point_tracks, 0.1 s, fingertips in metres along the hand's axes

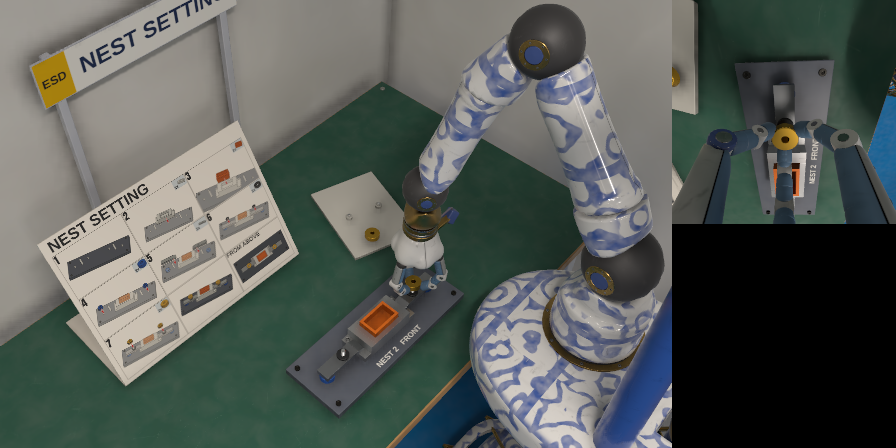R 141 106 1431, -1 65 76, 25 74 -63, 23, tips 0 -18 146, 18 10 146, -16 10 146. Base. Camera 1214, 0 -66 -75
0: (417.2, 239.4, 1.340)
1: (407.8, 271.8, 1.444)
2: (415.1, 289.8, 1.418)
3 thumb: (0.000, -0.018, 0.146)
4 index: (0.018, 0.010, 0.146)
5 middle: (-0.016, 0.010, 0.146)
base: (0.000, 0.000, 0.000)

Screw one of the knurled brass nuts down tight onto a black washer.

0: (416.9, 240.7, 1.343)
1: (408.9, 275.9, 1.443)
2: (413.6, 287.6, 1.426)
3 thumb: (0.000, -0.005, 0.139)
4 index: (-0.001, -0.001, 0.135)
5 middle: (0.002, -0.001, 0.136)
